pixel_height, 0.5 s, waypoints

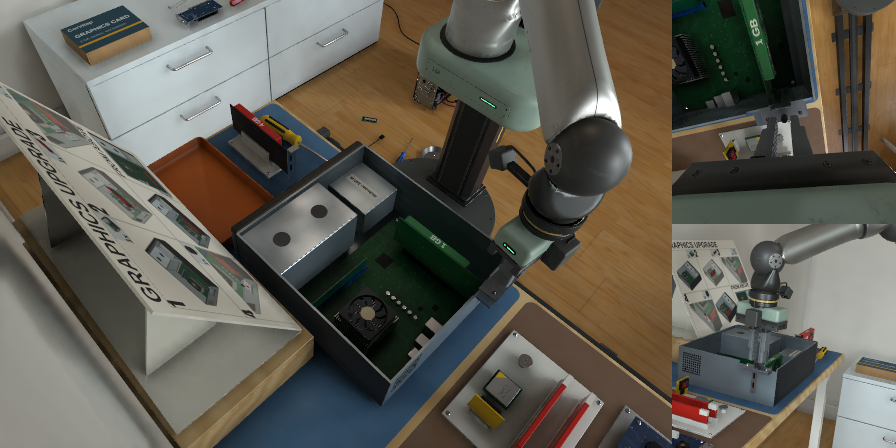R 265 572 342, 0 100 0, 81 0 59, 16. Camera 693, 4 81 59, 100 -5 0

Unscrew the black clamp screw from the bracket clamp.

R512270124500623500500
